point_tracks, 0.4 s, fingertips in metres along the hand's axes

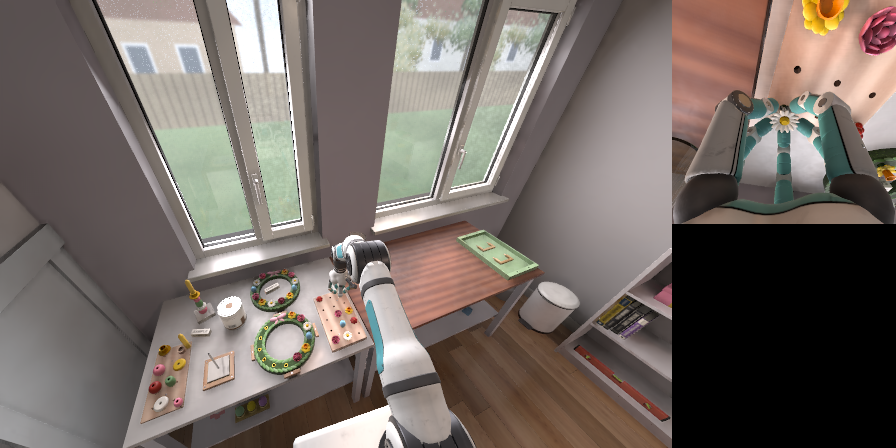R 19 329 1117, 0 82 58, -97 -15 21, 31, tips 0 -24 146, 24 -7 146, 14 19 146, -13 18 146, -21 -7 146. Camera 965, 0 -82 -58
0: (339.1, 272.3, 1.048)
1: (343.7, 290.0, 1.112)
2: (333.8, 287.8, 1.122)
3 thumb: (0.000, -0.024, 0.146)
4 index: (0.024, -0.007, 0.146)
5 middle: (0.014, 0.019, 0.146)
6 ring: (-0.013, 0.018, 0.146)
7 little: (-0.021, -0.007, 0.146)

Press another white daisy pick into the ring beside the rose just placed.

0: (334.9, 269.8, 0.994)
1: (338.4, 288.2, 1.059)
2: (331.3, 286.6, 1.066)
3 thumb: (0.000, -0.008, 0.137)
4 index: (0.001, 0.000, 0.132)
5 middle: (0.000, 0.000, 0.133)
6 ring: (0.000, -0.001, 0.133)
7 little: (0.000, 0.001, 0.133)
